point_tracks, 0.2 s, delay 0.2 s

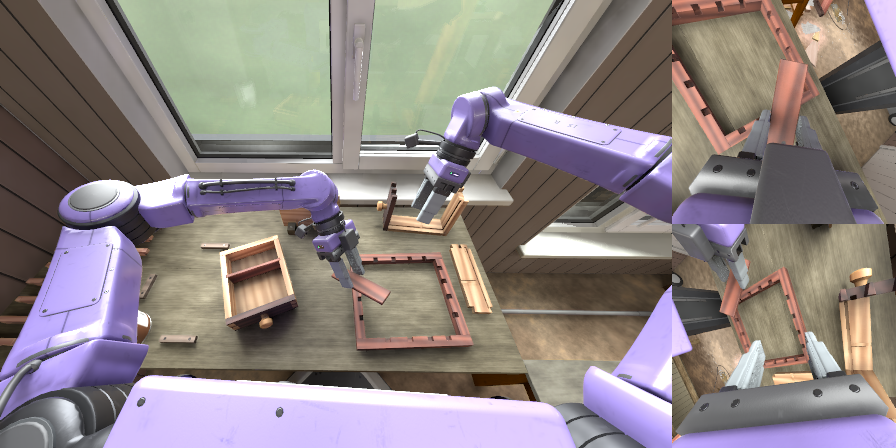R 199 -31 518, -28 81 52, 12 -51 85, 58. L 38 120 519, 37 88 28, -60 46 -65, 39. Base. Head 3 53. Camera 582, 0 -61 -79
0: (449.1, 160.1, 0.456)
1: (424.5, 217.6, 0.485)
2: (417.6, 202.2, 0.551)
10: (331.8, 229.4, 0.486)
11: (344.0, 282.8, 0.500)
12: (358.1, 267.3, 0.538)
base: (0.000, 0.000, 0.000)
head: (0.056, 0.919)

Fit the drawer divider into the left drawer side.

0: (470.6, 179.2, 0.456)
1: (434.2, 230.2, 0.464)
2: (422.6, 216.0, 0.534)
10: (340.2, 219.0, 0.485)
11: (364.4, 268.4, 0.497)
12: (368.7, 255.4, 0.537)
